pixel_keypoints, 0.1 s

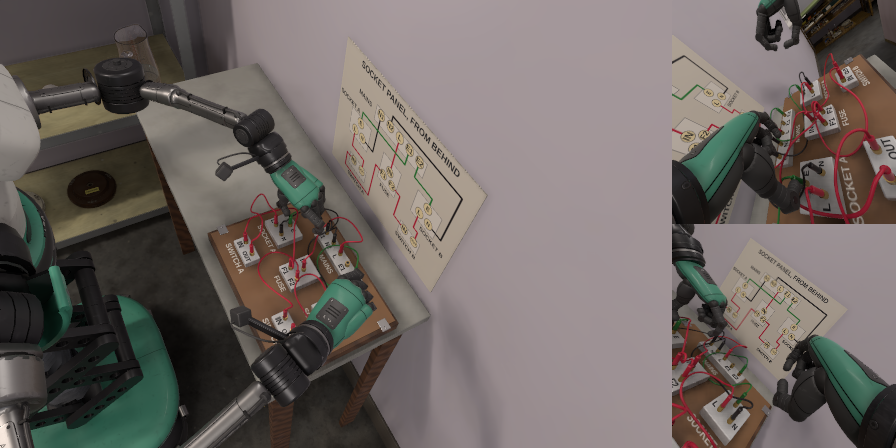R 22 127 810, 25 12 96, 55 -83 -4, 5, tips 17 32 106, 18 62 108, 6 44 75, -10 40 66, -21 39 59. L -67 2 985, 10 66 75, -75 -45 49, 49, tips 16 1 112, 15 -82 113, 6 -44 75, -10 -41 66, -21 -39 59. Base. Camera 900, 10 -57 -82

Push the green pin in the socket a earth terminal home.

R487572534501586528507572530t500500500i500500500m500501500r500500500l499500500 L457434494457487492478506496t499490500i500500500m500500500r500501500l500500500 B500500500
